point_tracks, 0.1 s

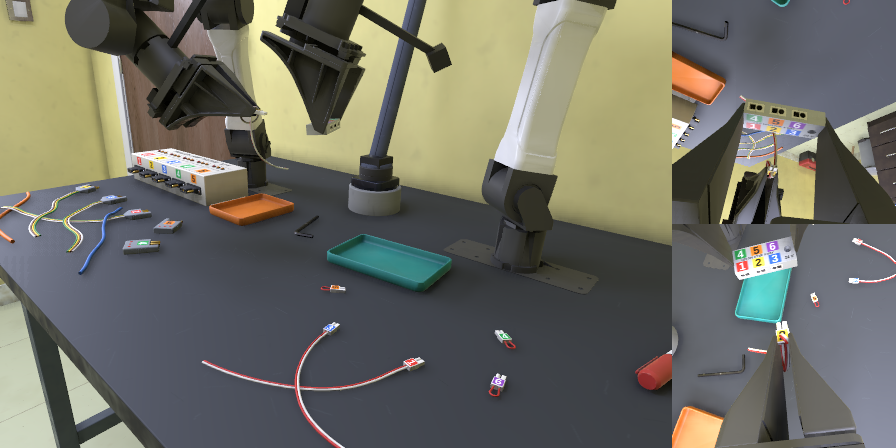R -109 -148 558, 70 72 0, -31 30 -90, 9. L -8 -127 540, -38 83 41, -26 33 -91, 59. Camera 261, 2 -94 -34
0: (181.9, 37.9, 0.559)
1: (253.7, 105.3, 0.571)
2: (242.5, 106.7, 0.545)
10: (369.4, 18.7, 0.491)
11: (318.9, 122.8, 0.504)
12: (337.0, 115.4, 0.576)

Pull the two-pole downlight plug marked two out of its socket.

0: (181.9, 38.0, 0.559)
1: (252.0, 105.5, 0.567)
2: (244.3, 106.5, 0.549)
10: (369.8, 18.9, 0.491)
11: (320.4, 122.4, 0.509)
12: (336.2, 115.9, 0.571)
